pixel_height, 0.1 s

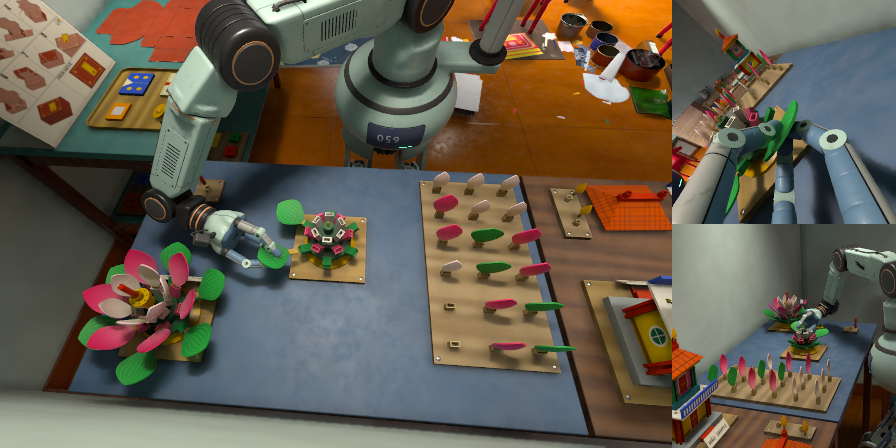R -135 590 272, 89 20 -41, -31 92 -22, 0, tips 0 -9 147, 6 4 146, -6 4 146. Base. Camera 652, -1 86 51, 100 1 0

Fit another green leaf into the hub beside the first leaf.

R277254058500500497500t500509495i491494494m509494494 B500500500
